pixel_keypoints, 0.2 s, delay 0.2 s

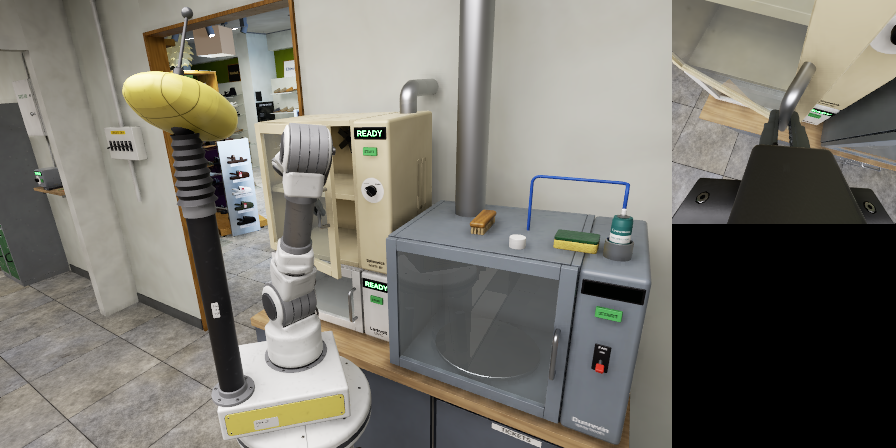R -53 -39 1252, 32 52 79, 91 8 -42, 12. Camera 421, -7 -95 -32

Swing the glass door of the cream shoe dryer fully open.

R435455466451489465456490468
